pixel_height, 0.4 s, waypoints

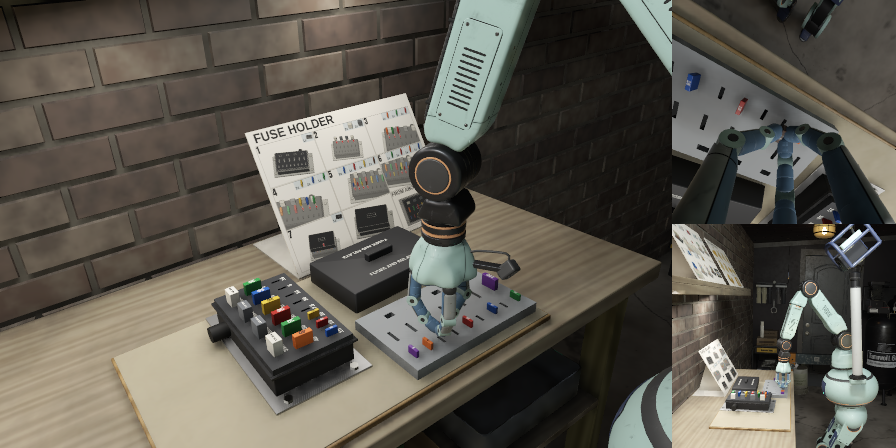R 124 497 647, 0 100 0, -82 0 -57, 0, tips 0 -10 145, 5 5 144, -5 5 144. Base. Camera 555, -3 44 90, 100 6 0

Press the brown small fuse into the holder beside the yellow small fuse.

R419299100500468499532t500526481i470481471m529482471 B500500500
